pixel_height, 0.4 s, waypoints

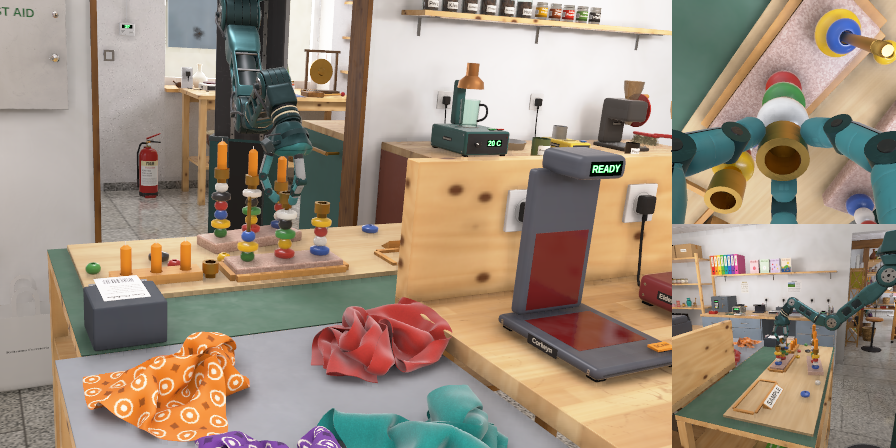R -84 347 1523, 0 100 0, -57 0 82, 30, tips 0 -23 152, 19 11 153, -21 12 153. Base. Camera 525, 2 26 97, 100 -6 0

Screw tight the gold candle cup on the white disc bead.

R286195178500510500507t500497500i502502499m497502499 B500500500
